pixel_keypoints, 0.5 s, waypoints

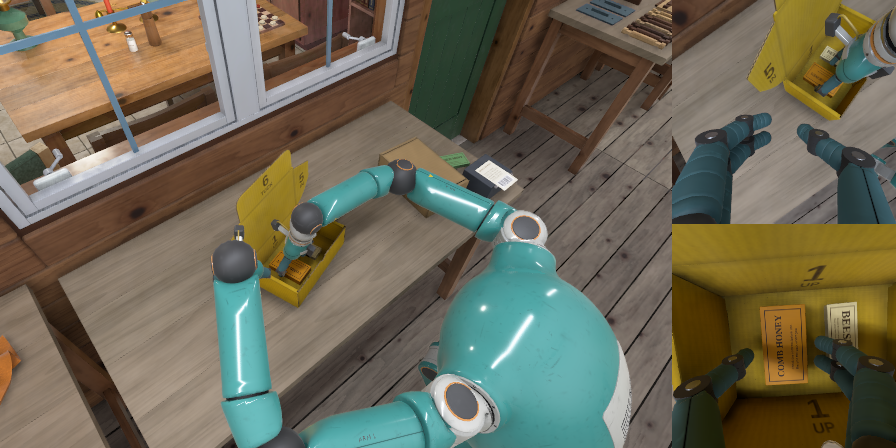R -122 101 1129, -24 49 84, 52 -67 54, 67, tips 0 -42 146, 12 42 147, -12 42 147. L -202 108 896, -16 20 97, 99 4 16, 28, tips 0 23 146, 12 -22 147, -12 -22 147. Base. Camera 1006, 4 -62 -79

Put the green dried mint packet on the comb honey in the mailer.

R463504471445557471467519476t500497500i500503500m500503500 Lt500500500i500500500m500500500 B500500500
